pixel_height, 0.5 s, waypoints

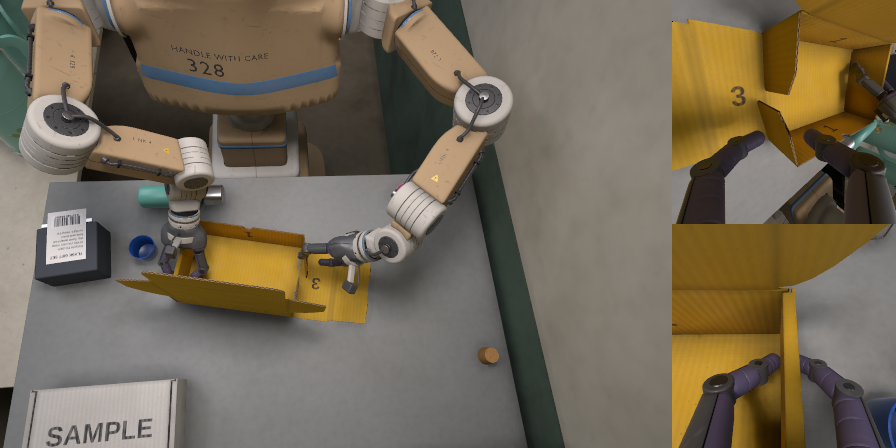R -243 935 207, -11 76 -64, -99 -1 17, 9, tips 0 -11 145, 0 14 146. L 40 872 246, -59 80 6, -80 -59 7, 40, tips 0 29 146, 0 -28 147. Base. Camera 960, 9 93 35, 99 -10 0

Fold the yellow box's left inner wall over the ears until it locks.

R182278027503497499499t500500500i500500500 L313258080499505503501t500501500i500500500
